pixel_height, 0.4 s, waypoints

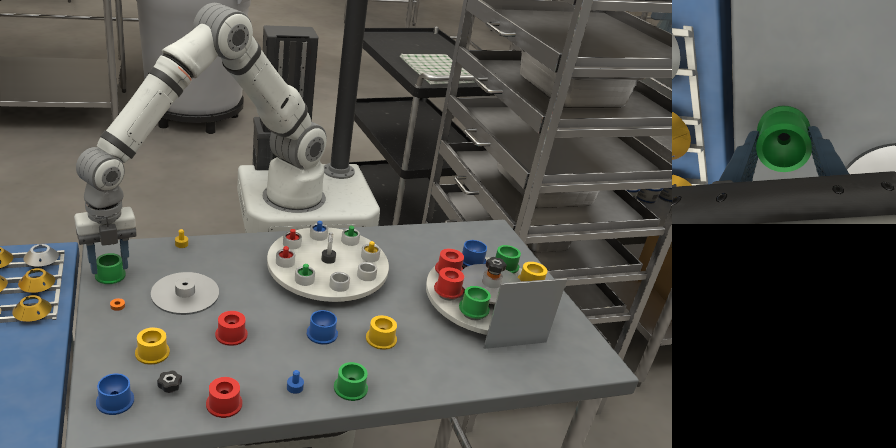R -389 880 1205, 0 100 0, 91 0 41, 51. Base. Camera 912, 5 52 85, 100 -10 0

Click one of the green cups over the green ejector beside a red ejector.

R173246089500500500492 B500500500
